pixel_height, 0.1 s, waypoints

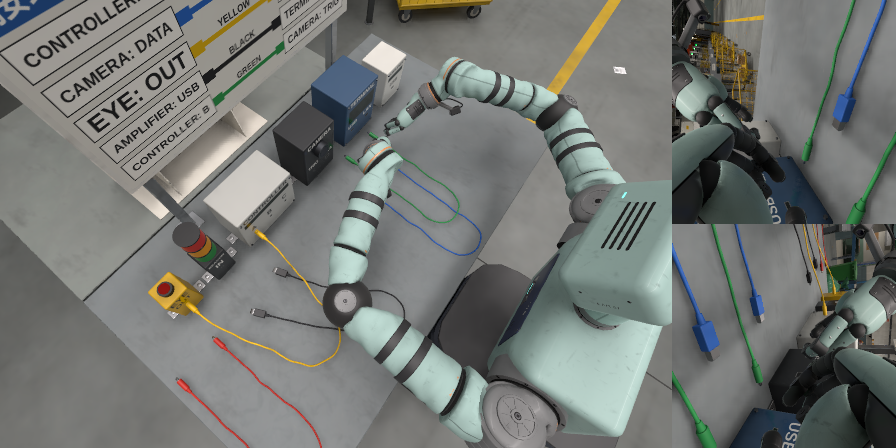R 166 728 596, -44 82 37, -64 0 -77, 14, tips 14 20 90, 15 58 91, 5 36 62. L 99 730 506, -44 82 37, -64 0 -77, 15, tips 14 -20 90, 14 -58 92, 5 -37 62. Base. Camera 821, 2 92 38, 100 -2 0

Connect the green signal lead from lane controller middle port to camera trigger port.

R379128051500500500501t501499501i500500500m500500500 L355154049500500500501t500500500i500500500m500500499 B500500500
